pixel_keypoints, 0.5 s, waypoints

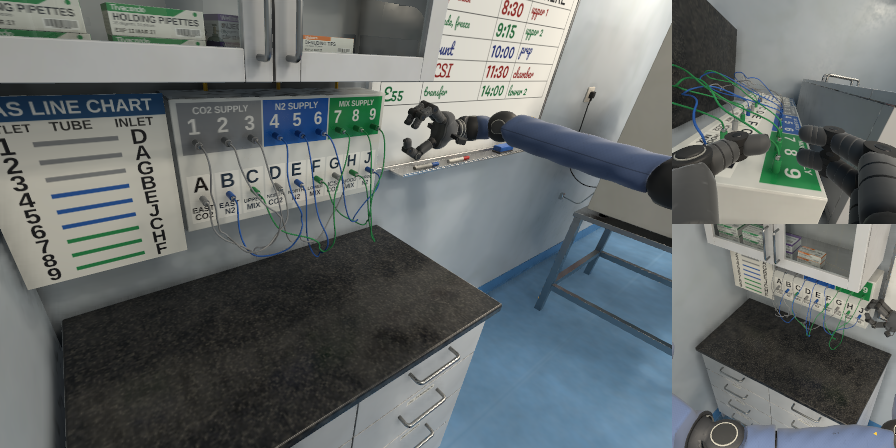R 200 -255 959, -86 18 -48, 14 -82 -55, 31, tips 0 -27 159, 15 26 160, -15 26 160. Base. Camera 644, 7 -88 -47

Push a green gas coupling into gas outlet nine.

R632371441599389437604361435t500500500i500500500m500501500 B500500500
